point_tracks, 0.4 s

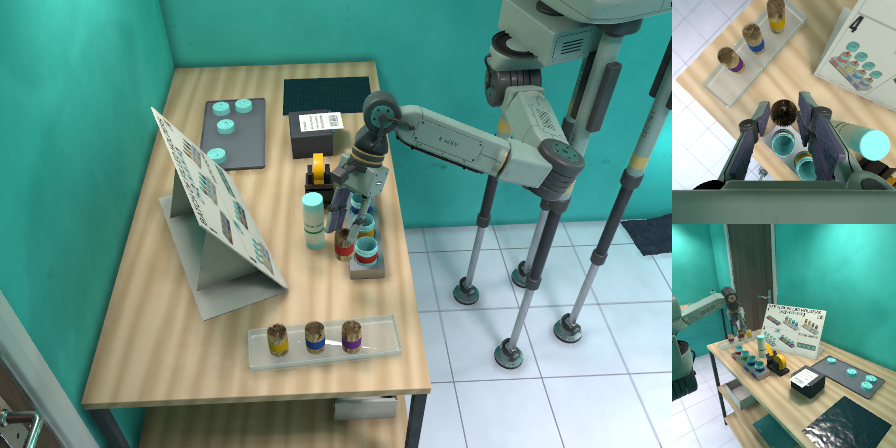R 16 9 1216, -27 87 41, -74 -46 49, 36. Base. Camera 1031, -2 -71 -70
0: (360.6, 173.1, 1.167)
1: (353.6, 234.0, 1.202)
2: (332.7, 221.1, 1.230)
base: (0.000, 0.000, 0.000)

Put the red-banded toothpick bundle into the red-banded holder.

0: (371.4, 165.8, 1.185)
1: (362.6, 225.1, 1.222)
2: (345.1, 214.5, 1.245)
